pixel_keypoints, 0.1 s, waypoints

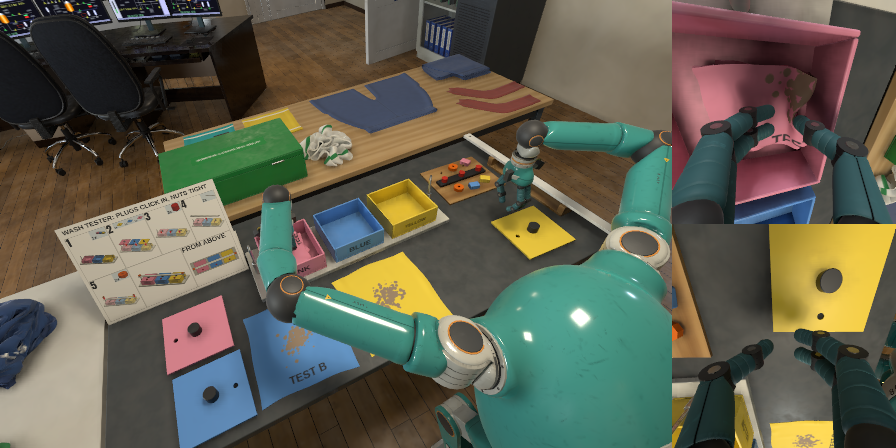R 528 -67 1044, 9 70 70, 42 61 -67, 22, tips 0 -20 146, 12 19 147, -12 19 146. L -158 55 1067, -3 51 86, -42 -78 45, 20, tips 0 19 145, 12 -18 147, -12 -18 146. Base. Camera 850, -9 -70 -71

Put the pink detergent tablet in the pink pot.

R681419500665461497674471503t500500500i500500500m500501501 L442487470444509475449529471t500501500i500500500m500501500 B500500500
